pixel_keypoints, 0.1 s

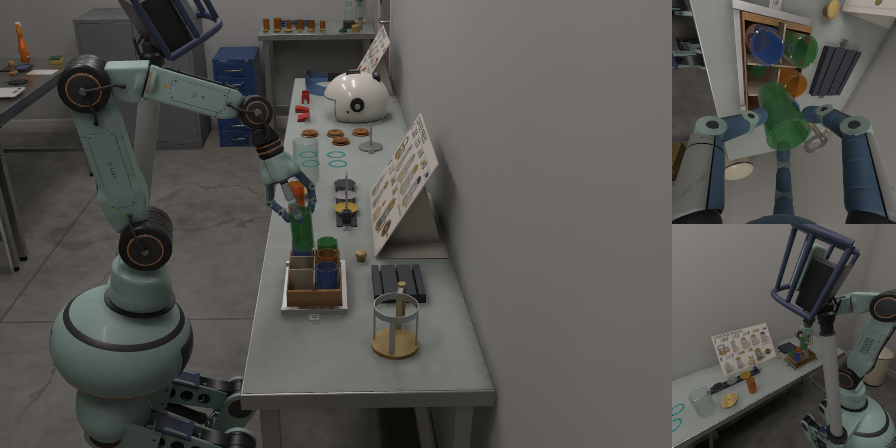R -86 -23 1558, 37 88 28, 85 -21 -48, 46, tips 0 -29 146, 28 16 146, -28 16 146. Base. Camera 878, -1 -89 -45

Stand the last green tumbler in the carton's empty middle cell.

R440417503452490501471484506t500507498i487496496m514496496
